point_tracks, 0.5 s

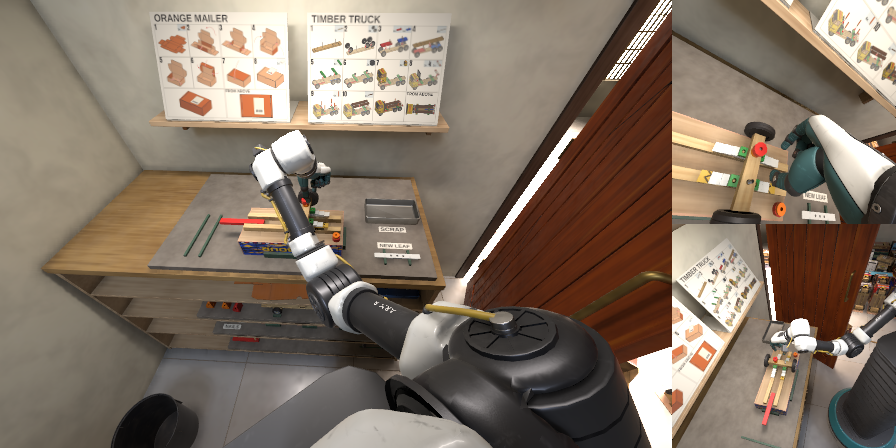R -74 -92 732, -1 70 72, 29 -68 67, 21, tips 15 22 124, 15 72 125, 6 44 74, -10 40 66, -21 39 60. Base. Head -33 46. Camera 689, 0 -69 -72
0: (307.4, 156.8, 0.646)
1: (307.8, 196.7, 0.718)
2: (312.8, 188.4, 0.746)
3: (0.015, 0.022, 0.124)
4: (0.015, 0.072, 0.125)
5: (0.006, 0.044, 0.074)
6: (-0.010, 0.040, 0.066)
7: (-0.021, 0.039, 0.060)
base: (0.000, 0.000, 0.000)
head: (-0.567, 0.800)

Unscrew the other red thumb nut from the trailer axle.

0: (300.5, 159.0, 0.674)
1: (298.3, 195.2, 0.752)
2: (310.3, 190.8, 0.767)
7: (-0.021, 0.039, 0.059)
